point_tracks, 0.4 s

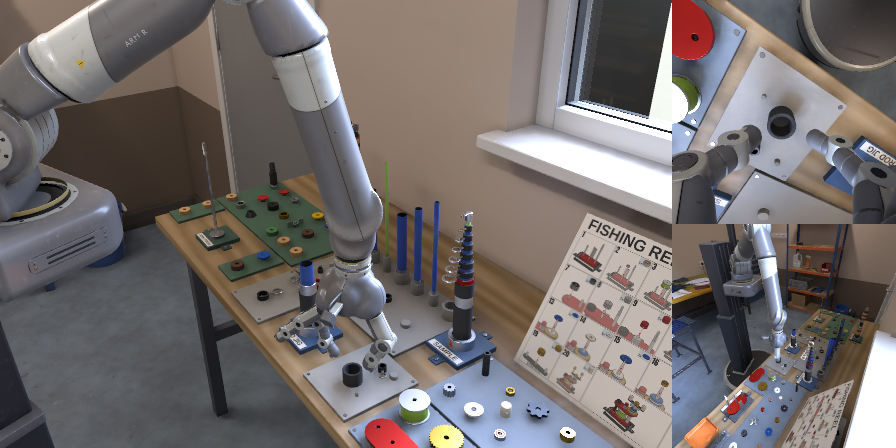R 27 226 1079, 0 88 48, -88 -22 41, 46, tips 0 -36 176, 30 125 157, 0 34 178, -30 119 162. Base. Camera 763, -4 -89 -46
0: (351.0, 295.8, 1.021)
1: (367.4, 357.9, 1.065)
2: (333.4, 346.1, 1.093)
3: (0.000, -0.036, 0.176)
4: (0.030, 0.125, 0.157)
5: (0.000, 0.034, 0.178)
6: (-0.030, 0.119, 0.162)
base: (0.000, 0.000, 0.000)

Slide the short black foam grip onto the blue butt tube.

0: (351.3, 296.1, 1.023)
1: (368.1, 358.3, 1.066)
2: (334.1, 346.7, 1.094)
4: (0.030, 0.126, 0.156)
6: (-0.030, 0.124, 0.157)
